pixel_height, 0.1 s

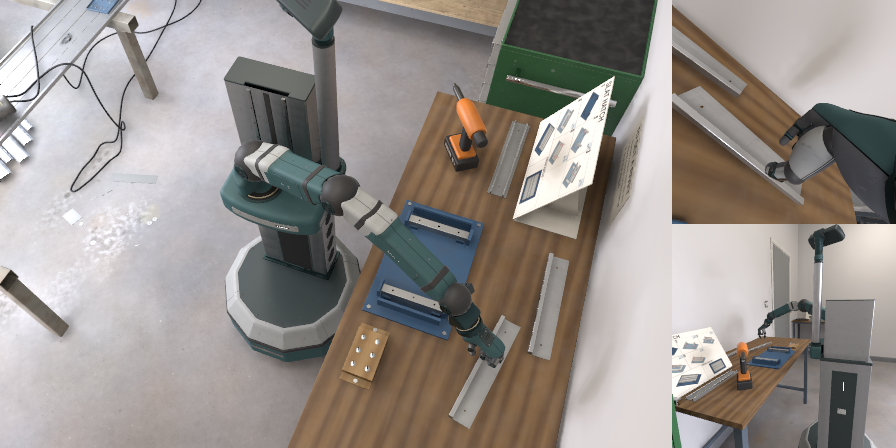R 324 1448 497, -6 100 -7, 82 0 -57, 20, tips 15 23 124, 15 71 125, 6 44 74. Base. Camera 1542, -3 85 53, 100 3 0

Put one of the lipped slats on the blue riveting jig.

R484353093498496501501t500500500i500500500m500500500 B500500500
